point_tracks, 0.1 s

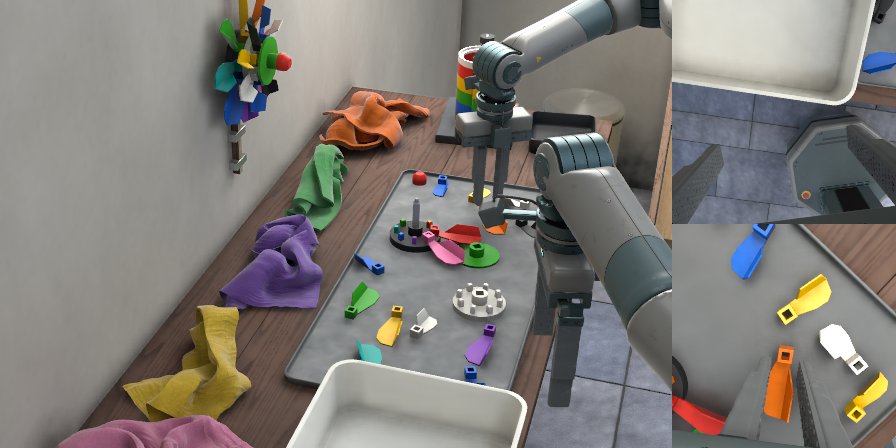R 280 -51 2066, 0 86 51, 97 -12 21, 27. L 258 162 1342, 0 86 51, 3 -51 86, 128. Camera 1048, 0 -86 -51
0: (491.8, 136.9, 2.005)
1: (474.9, 196.9, 2.061)
2: (498.9, 194.0, 2.071)
10: (560.1, 274.3, 1.282)
11: (541.9, 322.4, 1.406)
12: (558.9, 397.9, 1.279)

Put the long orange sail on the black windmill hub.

0: (491.7, 140.2, 2.008)
1: (474.8, 200.0, 2.064)
2: (498.8, 197.0, 2.074)
10: (560.6, 274.1, 1.282)
11: (542.2, 322.2, 1.406)
12: (559.3, 397.7, 1.278)
